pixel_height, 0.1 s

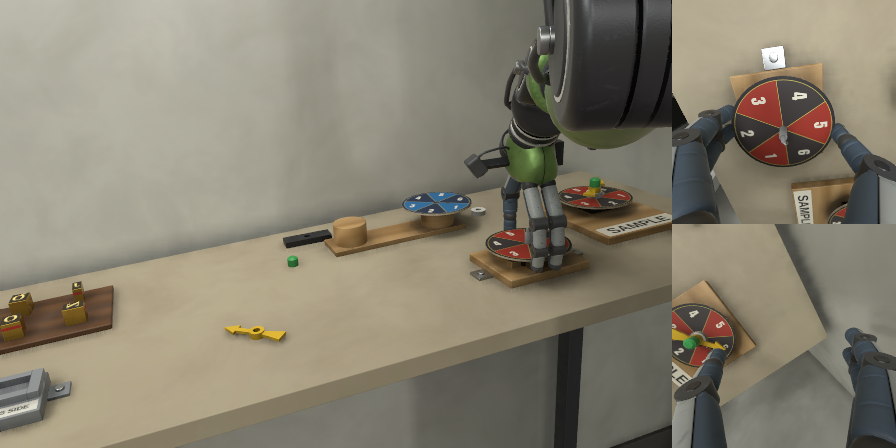R 405 228 1013, -7 98 21, 12 -20 97, 126, tips 0 -75 146, 12 74 147, -12 74 147. L 226 317 729, -1 100 1, -10 -1 100, 103, tips 0 60 146, 12 -59 147, -12 -60 147. Camera 352, -3 35 94, 100 9 0

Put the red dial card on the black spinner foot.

R580122123 L526241034500500500485t500492502i500507501m500507501
